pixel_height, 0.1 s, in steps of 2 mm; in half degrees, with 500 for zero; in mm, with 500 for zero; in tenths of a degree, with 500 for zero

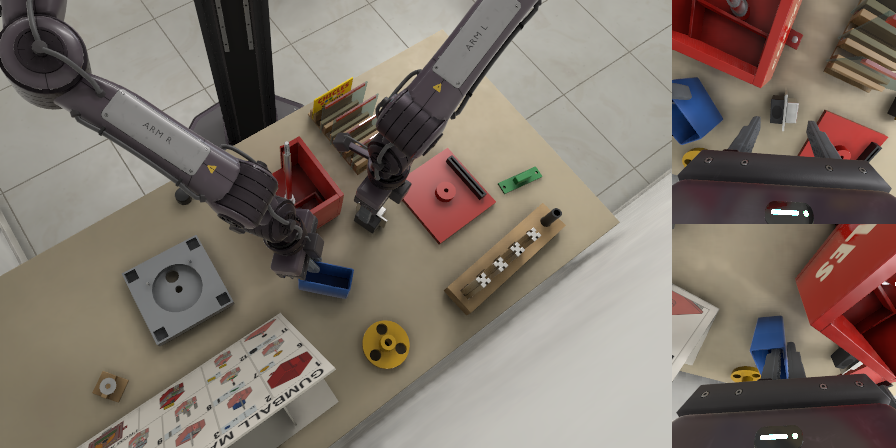R 21 921 270, 35 93 -7, 19 0 98, 9. L 137 895 385, 0 100 -1, 58 1 82, 66. Base. Camera 1783, 6 93 35, 100 -7 0

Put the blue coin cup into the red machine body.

R313261431500500500497 L375200444500500500500 B500500500
